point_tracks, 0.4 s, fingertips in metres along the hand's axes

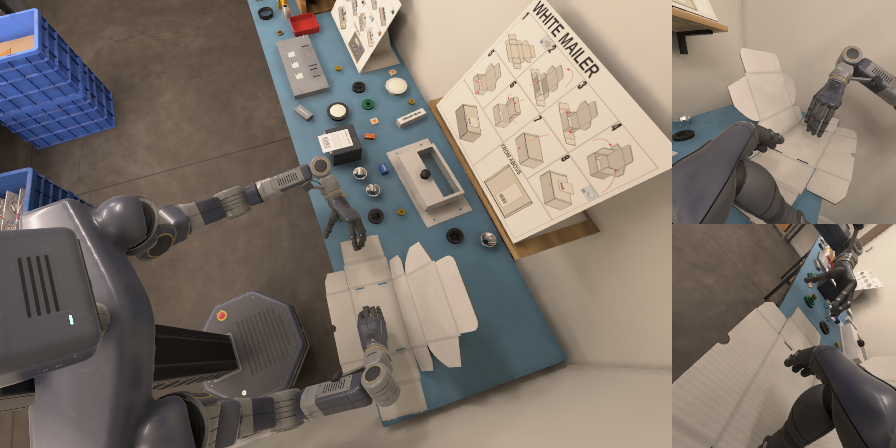R 100 318 919, 22 31 92, -25 -90 36, 96, tips 15 -13 123, 21 106 124, 4 106 125, -13 107 122, -28 104 102. L 17 53 983, -11 93 35, -83 -28 48, 96, tips 15 12 123, 21 -104 125, 4 -106 126, -12 -107 121, -28 -103 103. Base. Camera 1824, -2 -38 -93
0: (363.9, 331.6, 0.808)
1: (375.0, 352.1, 0.898)
2: (363.7, 311.6, 0.940)
3 thumb: (0.015, -0.013, 0.123)
4 index: (0.021, 0.106, 0.124)
5 middle: (0.004, 0.106, 0.125)
6 ring: (-0.013, 0.107, 0.122)
7 little: (-0.028, 0.104, 0.102)
10: (345.1, 203.4, 0.942)
11: (325.4, 234.5, 1.011)
12: (356.5, 245.6, 0.956)
13 thumb: (0.015, 0.012, 0.123)
14 index: (0.021, -0.104, 0.125)
15 middle: (0.004, -0.106, 0.126)
16 ring: (-0.012, -0.107, 0.121)
17 little: (-0.028, -0.103, 0.103)
base: (0.000, 0.000, 0.000)

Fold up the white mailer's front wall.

0: (387.5, 325.3, 0.842)
1: (393.5, 346.1, 0.932)
2: (384.2, 306.7, 0.973)
3 thumb: (0.016, -0.012, 0.123)
4 index: (0.022, 0.105, 0.124)
10: (326.9, 226.6, 0.957)
11: (320.7, 257.5, 1.038)
12: (347.9, 264.4, 0.963)
14 index: (0.021, -0.105, 0.125)
15 middle: (0.004, -0.105, 0.126)
17 little: (-0.028, -0.104, 0.102)
